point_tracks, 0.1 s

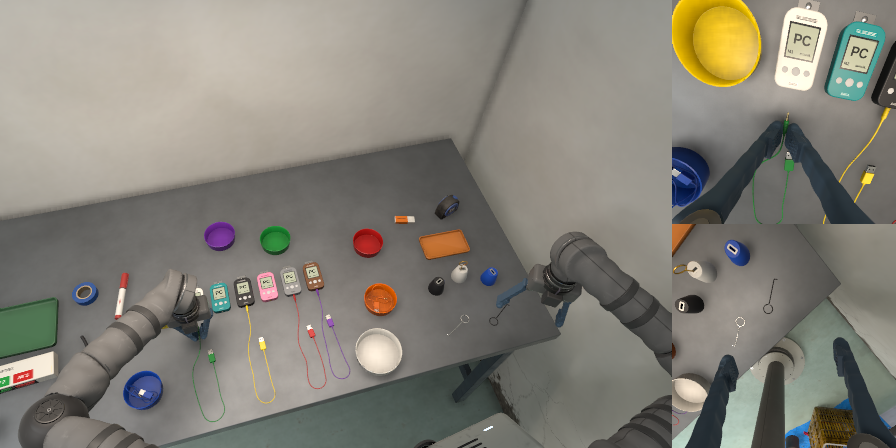R 459 204 1136, -4 56 83, 94 29 -15, 124. L -354 281 1235, -5 55 83, 95 -22 20, 4. Camera 1227, 4 -56 -83
0: (549.7, 286.1, 1.037)
1: (498.7, 299.4, 1.147)
2: (559.9, 319.0, 1.125)
10: (188.0, 313.8, 1.135)
11: (202.4, 330.9, 1.237)
12: (192.8, 333.4, 1.233)

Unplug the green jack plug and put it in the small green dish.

0: (549.7, 286.1, 1.037)
1: (498.7, 299.5, 1.147)
2: (559.9, 319.0, 1.125)
10: (186.2, 310.6, 1.063)
11: (199.5, 327.5, 1.167)
12: (191.4, 330.6, 1.162)
